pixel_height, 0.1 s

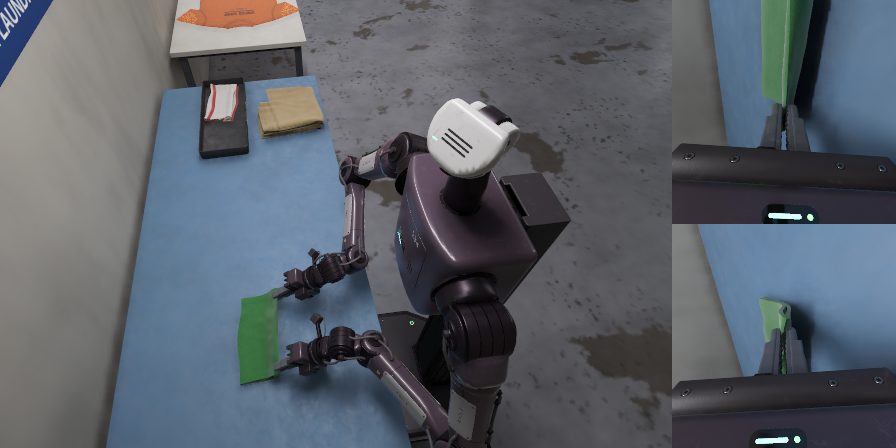R -176 1058 530, -80 59 -9, 59 81 7, 4. L -152 1058 317, -80 59 -9, 58 81 8, 5. Base. Camera 1105, 0 80 60, 100 0 0

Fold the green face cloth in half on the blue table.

R280295038500500502496 L283366038499500502499 B500500500
